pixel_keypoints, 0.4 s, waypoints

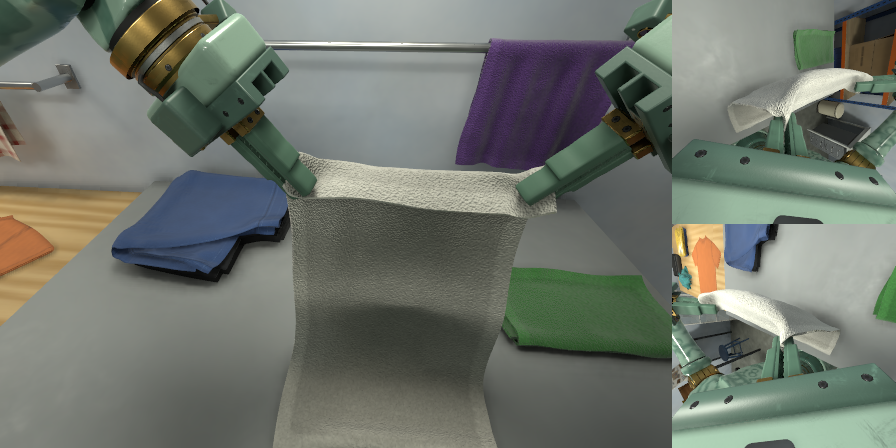R 173 -29 271, -60 55 58, 78 24 58, 3. L -36 -39 289, 61 62 49, 71 -15 -69, 4. Base. Head 5 38. Camera 1256, 0 -79 -62

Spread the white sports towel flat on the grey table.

R798326766665456703673464685 L385314735476444690463452671 B500500500 E500500
